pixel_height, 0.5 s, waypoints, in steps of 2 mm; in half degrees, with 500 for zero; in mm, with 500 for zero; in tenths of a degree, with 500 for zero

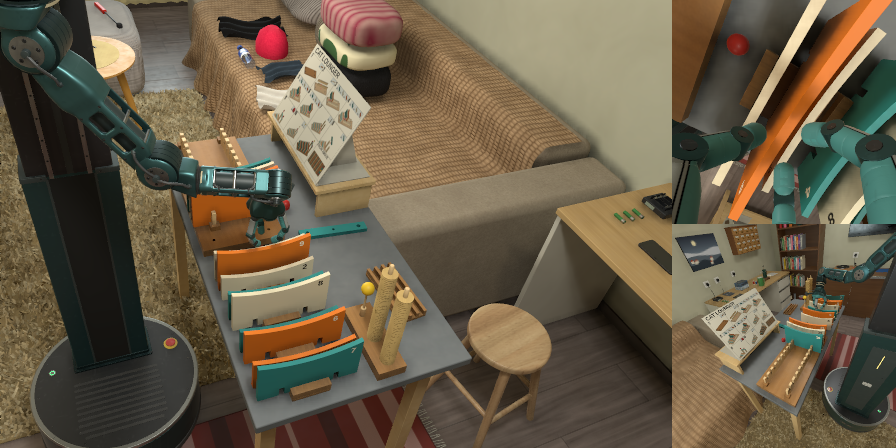R -68 1078 1142, 0 100 1, 39 1 -92, 34, tips 0 -26 152, 22 13 152, -22 13 153. Base. Camera 2014, 8 66 75, 99 -11 0

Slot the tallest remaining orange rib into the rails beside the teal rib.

R265240464499500499501t500500500i500500500m500500500 B500500500
